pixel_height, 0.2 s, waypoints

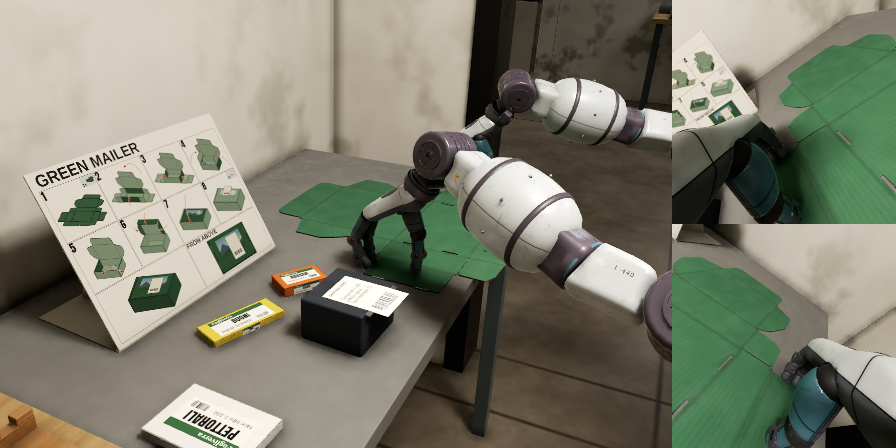R 334 570 1508, 10 99 -5, -88 11 46, 75, tips 21 10 153, 30 106 155, 6 106 154. L 110 571 1083, 8 100 -4, 88 -9 -47, 75, tips 21 -10 153, 30 -105 155, 6 -106 155. Base. Camera 596, 0 42 91, 100 0 0

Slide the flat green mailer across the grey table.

R480183022499500498499t500499501i500498500m500500500 L407264022499500498499t500500500i500500500m500500500
